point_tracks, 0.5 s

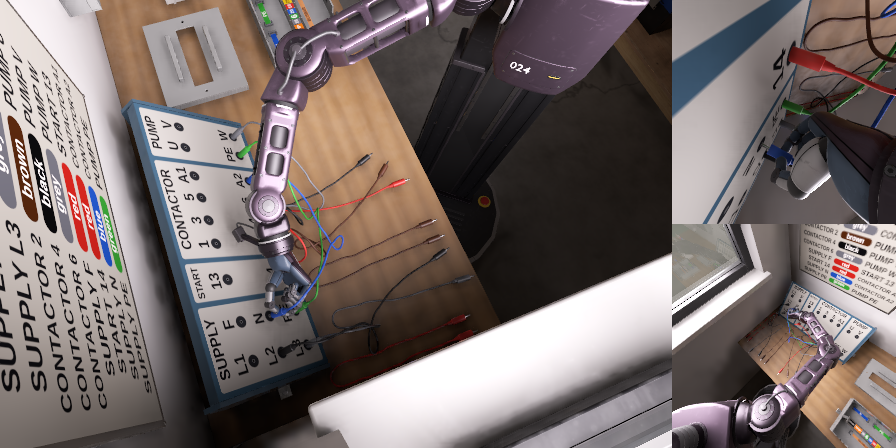R -101 167 817, -21 94 -29, 71 35 61, 1, tips 15 30 90, 15 48 92, 5 37 53, -8 36 47, -18 35 43. Base. Camera 958, 4 -34 -94
0: (294.5, 251.9, 0.851)
1: (274.4, 314.0, 0.811)
2: (283.4, 316.5, 0.823)
3: (0.015, 0.030, 0.090)
4: (0.015, 0.048, 0.092)
5: (0.005, 0.037, 0.053)
6: (-0.008, 0.036, 0.047)
7: (-0.018, 0.035, 0.043)
base: (0.000, 0.000, 0.000)

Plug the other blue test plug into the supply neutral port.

0: (295.7, 252.0, 0.850)
1: (275.9, 314.2, 0.810)
2: (284.6, 316.6, 0.822)
3: (0.019, 0.054, 0.073)
4: (0.021, 0.024, 0.073)
6: (-0.009, 0.036, 0.047)
7: (-0.018, 0.034, 0.043)
